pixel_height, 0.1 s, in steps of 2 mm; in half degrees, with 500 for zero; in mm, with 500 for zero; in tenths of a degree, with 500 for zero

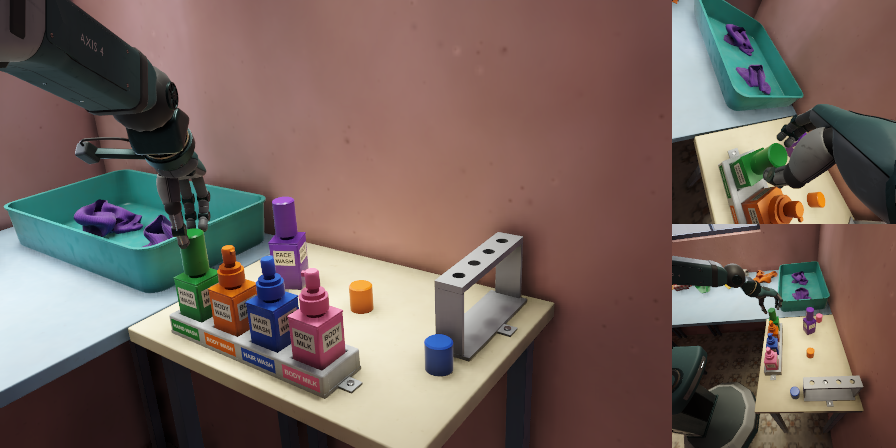R -232 309 830, 0 100 0, 11 0 99, 45, tips 15 17 124, 24 77 126, 6 77 125. Base. Camera 1269, -3 35 93, 100 7 0

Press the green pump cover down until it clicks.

R190237475500500500499t500500500i500500500m500500500 B500500500
